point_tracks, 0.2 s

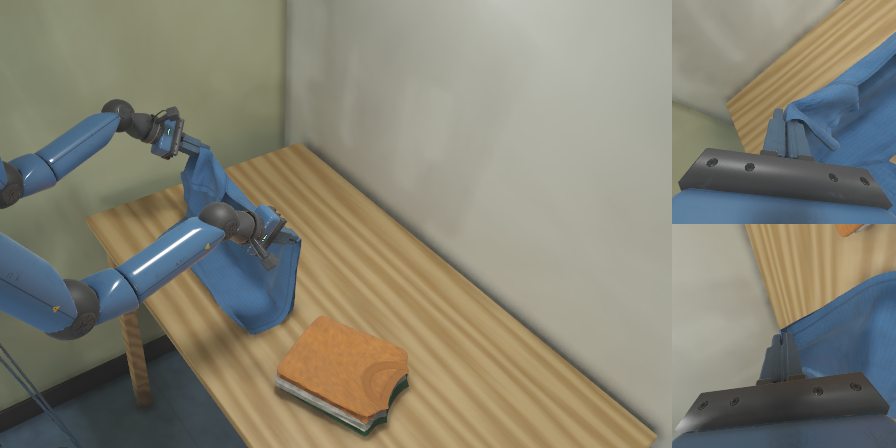R -100 27 1501, 54 14 83, -58 78 25, 3. L -329 -180 1727, 76 30 58, -11 93 -34, 6. Base. Camera 2016, 6 -77 -64
0: (252.6, 228.1, 1.401)
1: (291.3, 231.3, 1.498)
2: (285.4, 239.4, 1.503)
10: (157.9, 131.9, 1.657)
11: (200.9, 155.0, 1.722)
12: (202.7, 145.4, 1.731)
base: (0.000, 0.000, 0.000)

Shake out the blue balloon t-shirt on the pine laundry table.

0: (260.8, 231.6, 1.423)
1: (298.4, 234.9, 1.519)
2: (292.4, 243.1, 1.525)
10: (166.9, 136.6, 1.676)
11: (208.7, 159.0, 1.744)
12: (210.2, 150.0, 1.752)
